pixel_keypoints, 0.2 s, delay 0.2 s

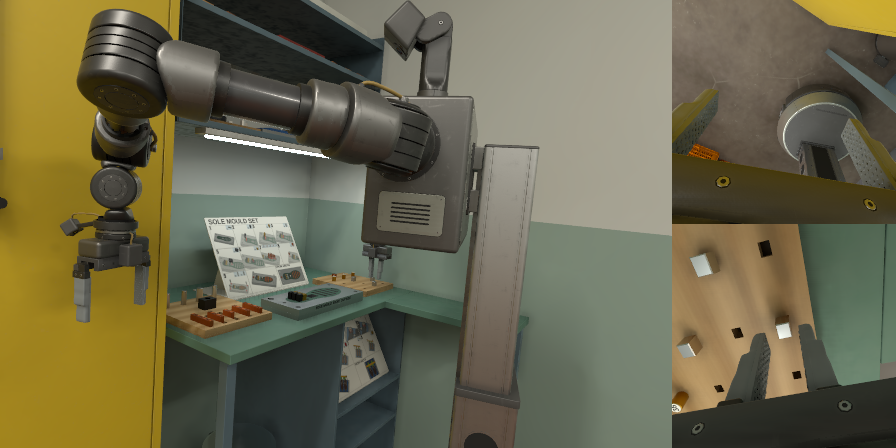R 157 206 1722, -8 99 9, 81 12 -58, 27. L -392 144 753, -8 99 9, 33 -6 94, 110. Base. Camera 409, 8 -99 -9

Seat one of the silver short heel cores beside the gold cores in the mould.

R540536501 L281520500 B500500500
